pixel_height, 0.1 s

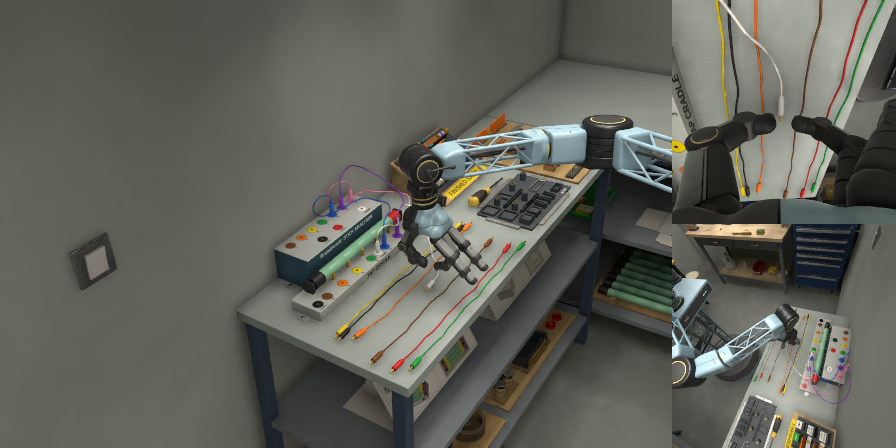R 164 1041 1461, 8 100 -4, 82 -9 -56, 18, tips 0 -22 158, 30 125 157, 0 20 160, -30 125 157. Base. Camera 1099, -4 52 85, 100 7 0

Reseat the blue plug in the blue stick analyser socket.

R423254087507479505501t500500500i500499500m500501500r500500500 B500500500
